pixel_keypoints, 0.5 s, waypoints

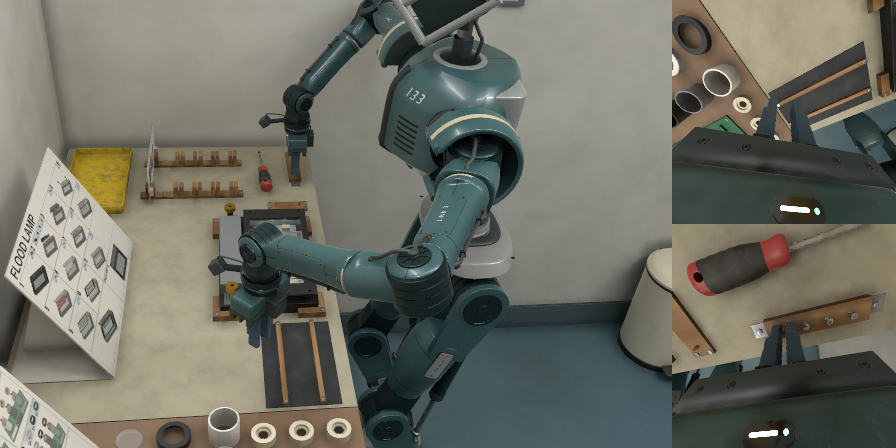R -111 -149 2046, -8 80 60, -11 -60 79, 8. L -138 202 1377, -7 80 59, 57 -45 69, 19. Base. Camera 1124, 7 -80 -59

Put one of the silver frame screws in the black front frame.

R461346478459409480459403477 L424590500 B499500500
